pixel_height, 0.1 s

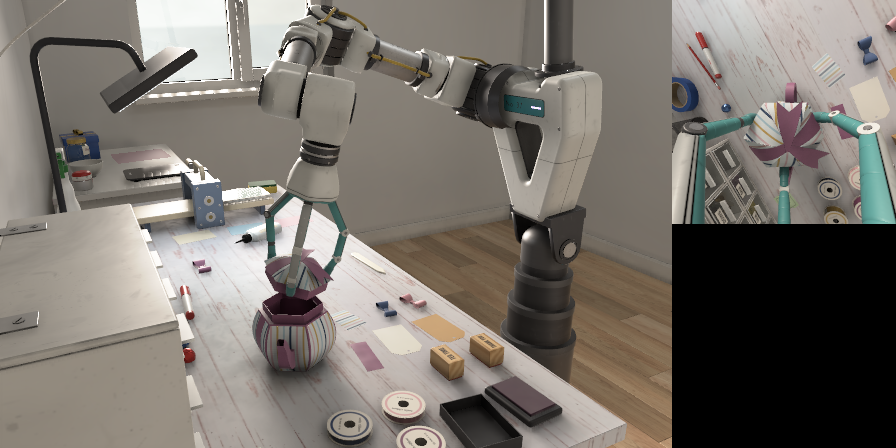R -78 385 861, -22 97 7, 80 22 -56, 89, tips 0 -50 199, 45 26 200, -44 26 199. Base. Camera 532, -1 33 95, 100 3 0

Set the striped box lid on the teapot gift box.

R293281143499500501486t500505499i490496499m510496499 B500500500
